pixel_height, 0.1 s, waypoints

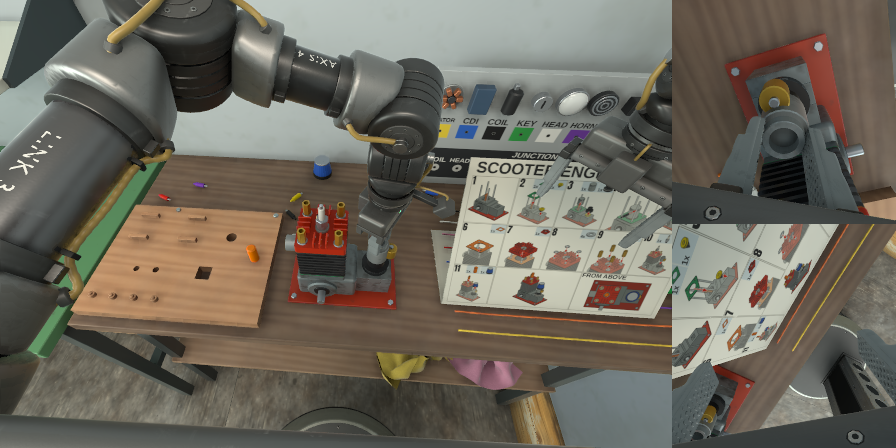R 358 341 288, 0 100 0, 62 0 -79, 110. L 82 479 331, 0 100 1, -56 0 -83, 31. Base. Camera 607, 0 79 61, 100 0 0

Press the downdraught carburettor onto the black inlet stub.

R584209266500500500500 L379241127499501499511
